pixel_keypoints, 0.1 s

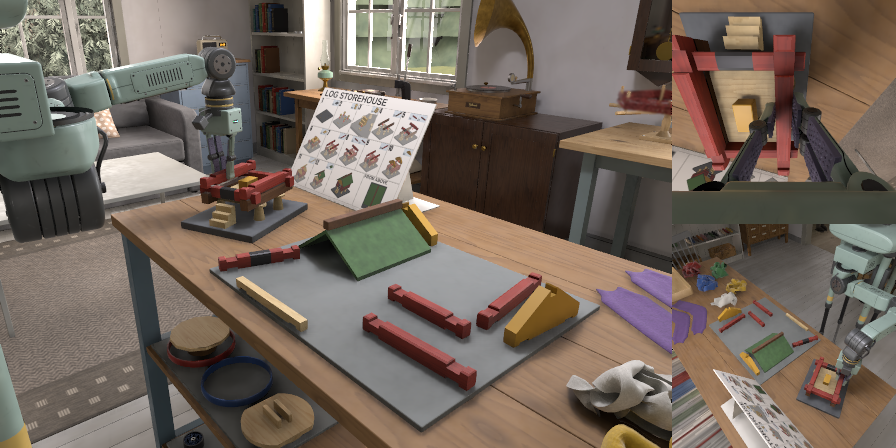R -266 -128 1248, 0 93 37, -89 -17 42, 19. Base. Camera 1253, 0 -93 -37

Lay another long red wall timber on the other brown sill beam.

R385349502393424504384422500
